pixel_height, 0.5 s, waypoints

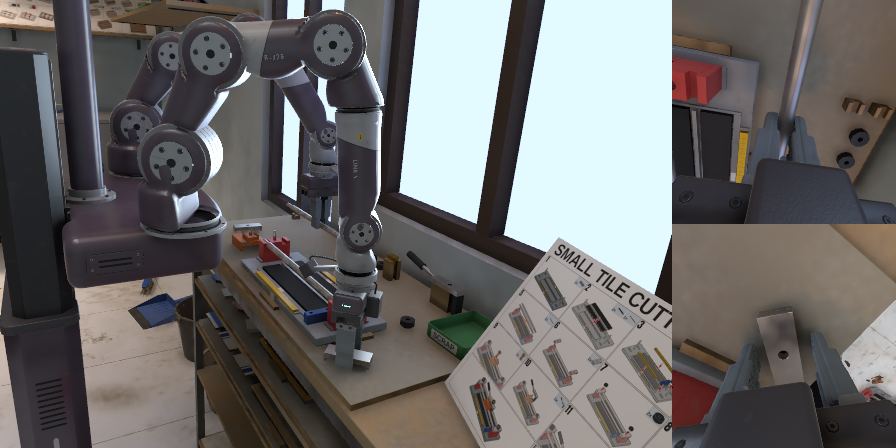R 52 465 746, -1 100 0, -28 0 -96, 52. L -17 380 1193, 0 100 1, 87 0 50, 13. Base. Camera 497, 2 30 95, 100 -6 0

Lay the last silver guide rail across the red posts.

R348350033 L316238131499500500487 B500500500
